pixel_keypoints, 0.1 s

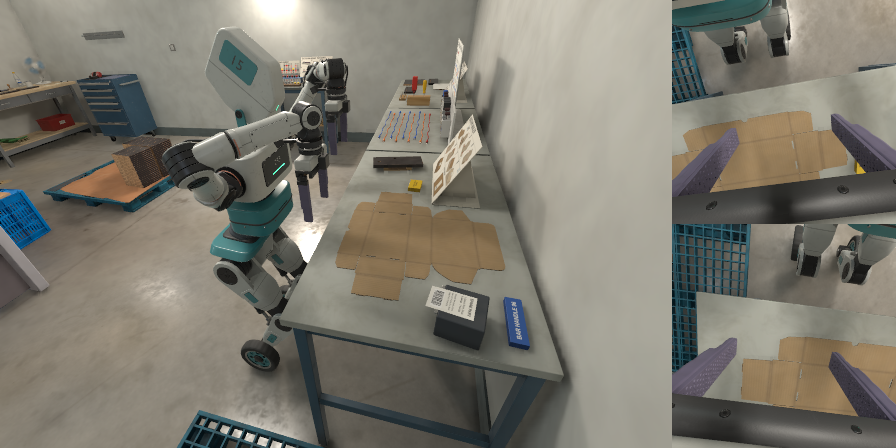R -56 -56 907, 6 82 57, 29 -56 78, 128. L 13 -300 1159, 6 82 57, 29 -56 78, 128. Base. Camera 699, -6 -82 -57

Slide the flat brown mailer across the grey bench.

R478416502471491505491453501 L501333501508372502498393501
